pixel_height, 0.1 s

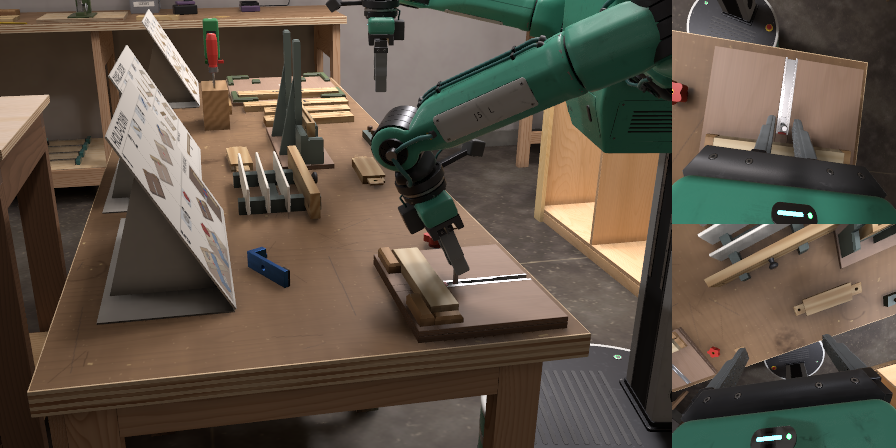R 84 267 1479, 0 100 0, 3 0 100, 110. L 173 448 1013, 41 91 8, 15 2 -99, 25. Base. Camera 503, 0 36 93, 100 1 0

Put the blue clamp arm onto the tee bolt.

R379079236 L454242082500499501500 B500500500
